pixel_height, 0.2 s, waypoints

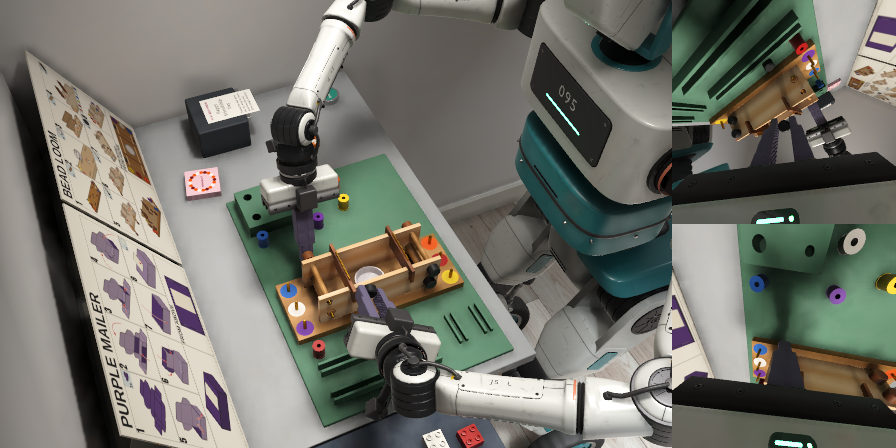R -54 1058 782, 6 94 -33, 92 7 38, 0. L 56 980 645, -18 47 86, -94 -33 -2, 21. Base. Camera 1114, 0 78 63, 100 0 0

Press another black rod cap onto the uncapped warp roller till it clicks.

R306256057 L356314098508481483489 B500500500
